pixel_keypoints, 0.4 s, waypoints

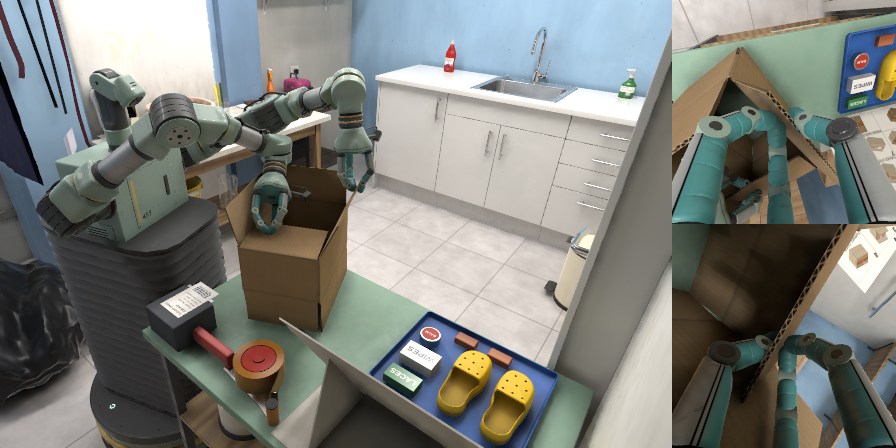R -158 15 1025, -1 89 -46, -13 -46 -88, 1, tips 0 -10 147, 5 6 146, -3 6 145. L 49 -94 1094, 9 94 33, 95 3 -32, 6, tips 0 11 148, 10 -9 142, -1 -8 144. Base. Camera 1544, 1 -87 -50

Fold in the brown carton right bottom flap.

R437449506435515504434511510t500501500i499500500m501500500 L516371500524442501516442499t500485492i495507498m509514492 B500499500
